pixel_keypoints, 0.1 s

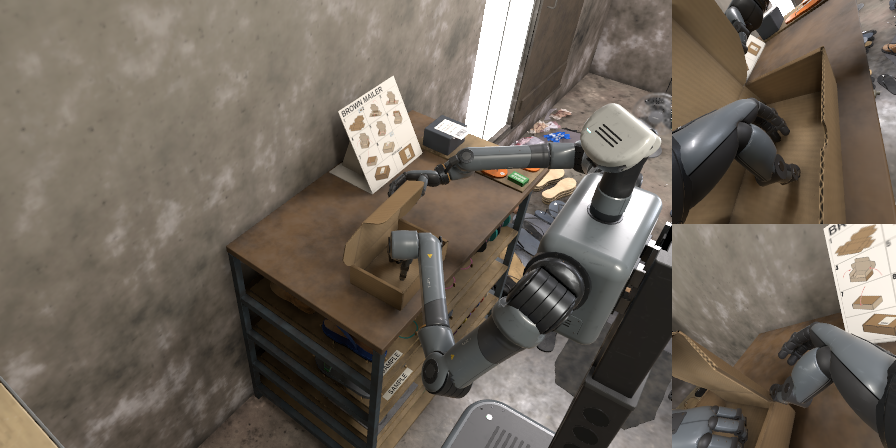R 197 -74 1743, -54 80 -24, -80 -41 44, 42, tips 16 19 123, 26 78 125, 6 78 124, -15 79 121. L 193 125 1675, 0 74 68, -6 68 -73, 47, tips 16 -13 123, 26 -76 124, 6 -76 124, -15 -78 121. Base. Camera 1249, 0 -73 -68

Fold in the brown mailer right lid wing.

R585423491576476489555462492t501496500i500500500m500500500r500500500 L567526506564580509564560502t501493500i500501501m500499500r500500500 B500500500
